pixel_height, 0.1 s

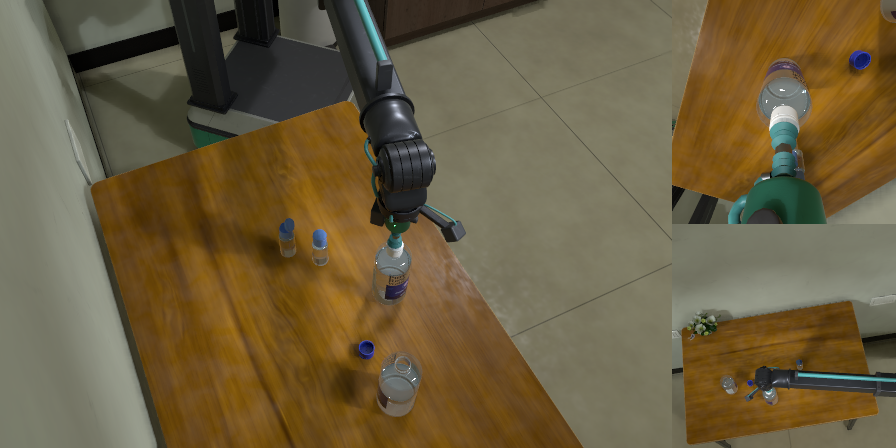R 95 862 566, 0 100 0, -35 0 -94, 0. Camera 1023, 0 82 57, 100 0 0

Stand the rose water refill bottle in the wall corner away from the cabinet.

R394242158500500500500
